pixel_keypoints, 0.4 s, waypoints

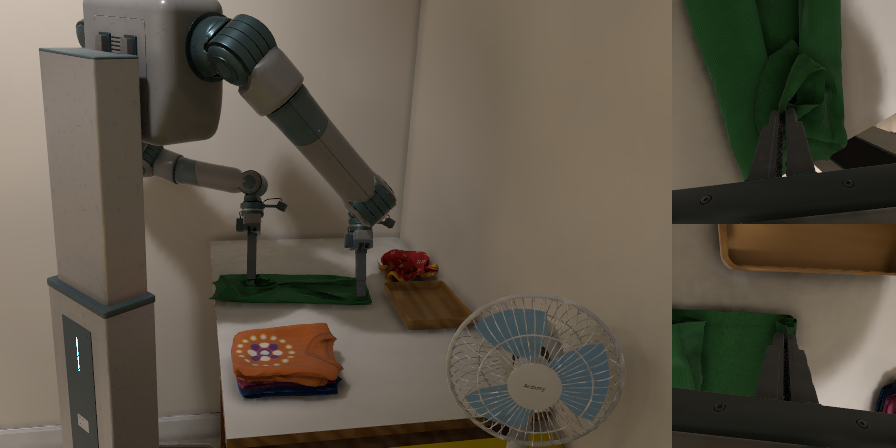R 68 187 1767, -1 99 -11, 11 -10 -99, 3. L -238 143 1816, 0 99 -11, 11 -11 -99, 5. Base. Camera 1539, 5 -95 -32

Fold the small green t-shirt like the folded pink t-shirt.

R526536480523598504525604489 L416510486415576494415571504 B500500500
